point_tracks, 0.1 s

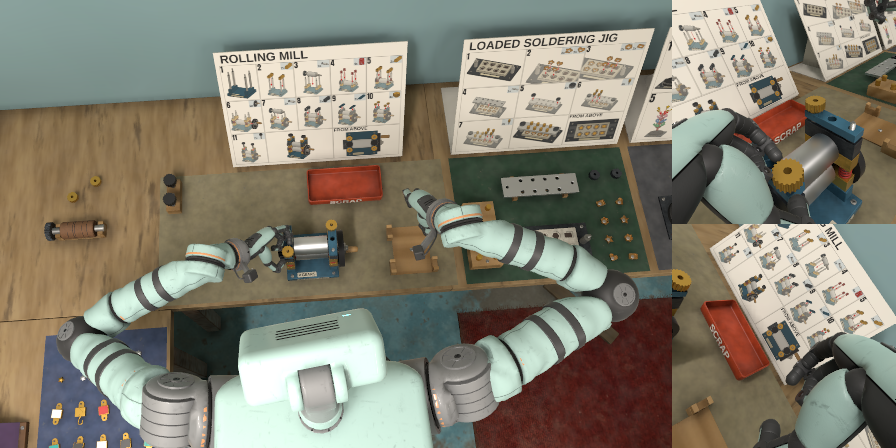R 163 -15 1224, 0 33 94, -43 -85 30, 23, tips 13 15 90, 13 64 92, 5 37 62. L -101 63 1269, 61 43 66, -30 90 -31, 22, tips 14 -15 91, 14 -63 91, 5 -36 62. Base. Camera 1364, 1 -32 -95
0: (422.7, 193.3, 1.111)
1: (419.6, 224.3, 1.218)
2: (409.7, 206.6, 1.231)
3: (0.013, 0.015, 0.090)
4: (0.013, 0.064, 0.092)
5: (0.005, 0.037, 0.062)
10: (247.1, 228.6, 1.190)
11: (284.1, 261.9, 1.263)
12: (290.5, 243.9, 1.276)
13: (0.014, -0.015, 0.091)
14: (0.014, -0.063, 0.091)
15: (0.005, -0.036, 0.062)
base: (0.000, 0.000, 0.000)

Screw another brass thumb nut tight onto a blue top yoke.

0: (422.9, 193.3, 1.111)
1: (419.6, 224.3, 1.218)
2: (409.8, 206.6, 1.231)
4: (0.014, 0.064, 0.092)
5: (0.005, 0.037, 0.061)
10: (248.9, 228.3, 1.192)
11: (285.7, 261.7, 1.265)
12: (292.1, 243.6, 1.278)
14: (0.013, -0.063, 0.091)
